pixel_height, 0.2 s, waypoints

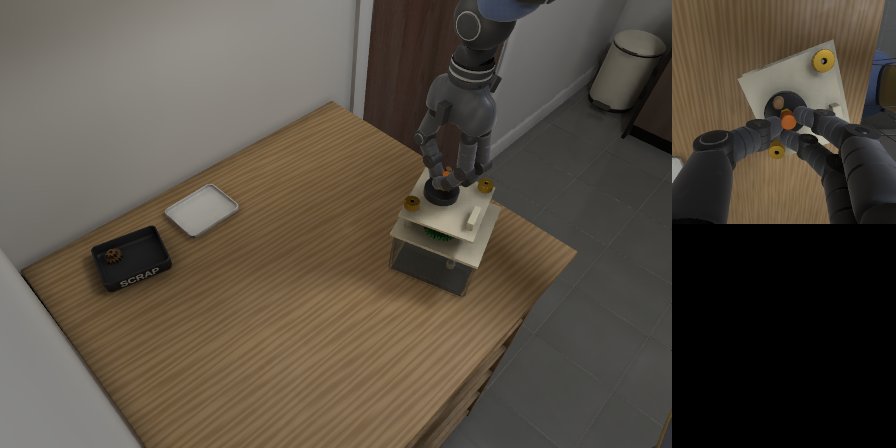R 194 553 615, -1 100 0, 64 1 -76, 3, tips 0 -13 176, 15 20 178, -15 6 177. Base. Camera 754, 2 74 67, 100 -3 0

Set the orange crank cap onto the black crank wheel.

R442174198500500500497t500503499i500494498m500501500 B500500500
